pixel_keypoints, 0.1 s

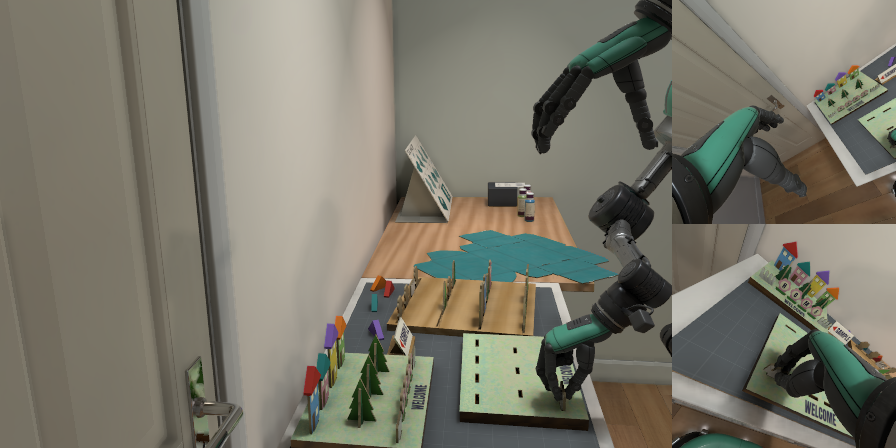R 376 277 1112, -3 97 25, -97 -9 23, 0, tips 15 39 124, 23 53 126, 6 54 125, -10 42 56, -22 42 51. L 301 -98 779, 4 97 25, 98 1 -19, 96, tips 15 12 123, 21 -106 124, 4 -106 125, -13 -107 122, -28 -104 102. Base. Camera 621, -4 -97 -25

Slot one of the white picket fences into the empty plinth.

R732650501730751501717749501t502514495i499493497m499495498r500500500l500500500 L762214500 B500500500
